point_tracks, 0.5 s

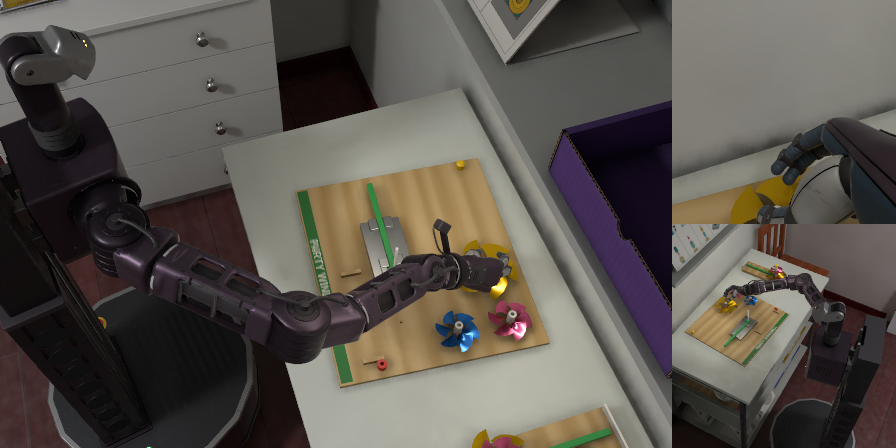R 285 60 1464, 25 -22 94, 94 28 -19, 27, tips 12 20 105, 20 59 105, 5 59 105, -9 34 56, -18 32 50. Base. Camera 1358, -1 -53 -85
0: (482.2, 272.9, 1.351)
1: (475.0, 251.3, 1.468)
2: (499.3, 258.6, 1.459)
3: (0.012, 0.020, 0.105)
4: (0.020, 0.059, 0.105)
5: (0.005, 0.059, 0.105)
6: (-0.009, 0.034, 0.056)
7: (-0.018, 0.032, 0.050)
base: (0.000, 0.000, 0.000)

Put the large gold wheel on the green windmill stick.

0: (481.8, 273.2, 1.350)
1: (469.7, 250.0, 1.470)
2: (504.2, 260.2, 1.457)
3: (0.013, -0.003, 0.105)
4: (0.016, 0.083, 0.106)
5: (0.004, 0.038, 0.078)
